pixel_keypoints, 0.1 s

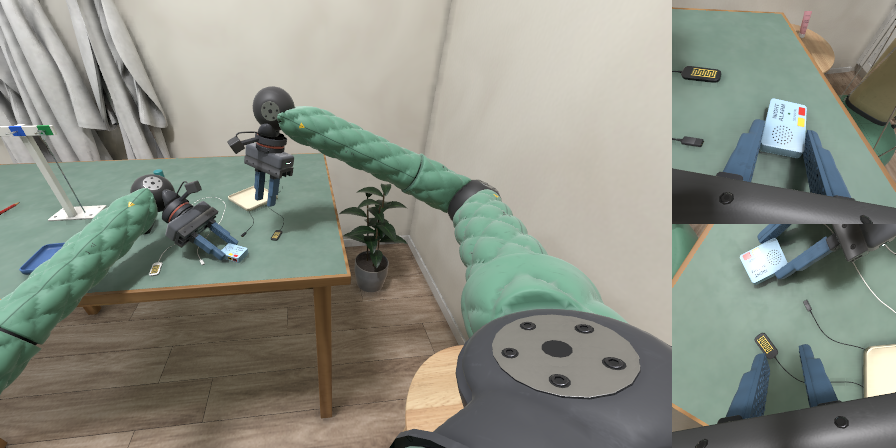R -173 -63 715, -20 87 45, -82 -39 41, 31. L -260 57 692, 79 61 7, -35 53 -77, 39. Camera 456, 0 -83 -56

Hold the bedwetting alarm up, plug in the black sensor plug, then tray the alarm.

R434388499 L347479488382536493395518483
